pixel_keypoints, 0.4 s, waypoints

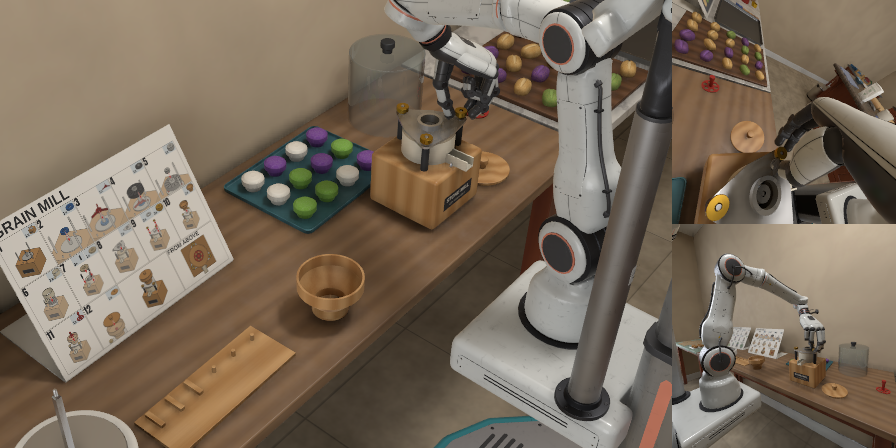R 257 -238 1970, -1 79 61, 95 -18 25, 25, tips 22 44 176, 34 90 178, 9 89 178, -14 59 84, -31 58 76. Base. Camera 1275, 1 -78 -63

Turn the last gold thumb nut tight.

R628249498620333495627320503t500502501i500496499m500497500r500498510l501498508 B500500500
